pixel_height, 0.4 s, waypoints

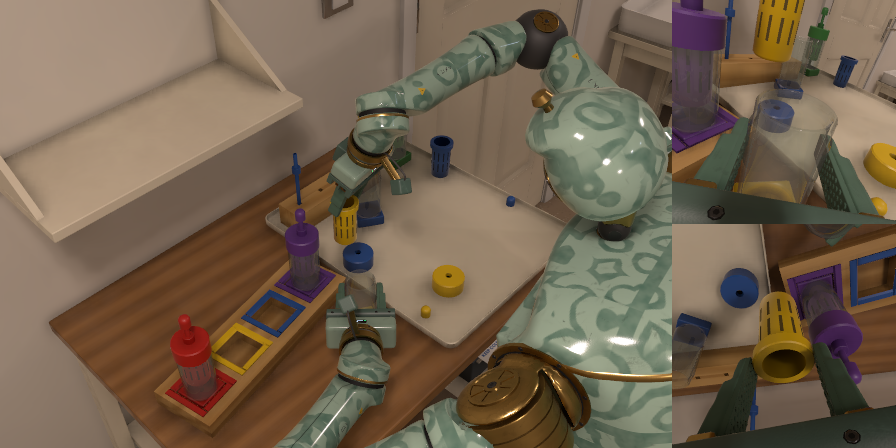R -13 802 981, -28 94 21, -60 0 -80, 48. L 8 933 890, 2 13 99, 100 0 -2, 54. Base. Camera 1017, -2 66 75, 100 4 0

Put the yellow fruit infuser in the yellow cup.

R357222235500472499490 L359291083501500500490 B500500500
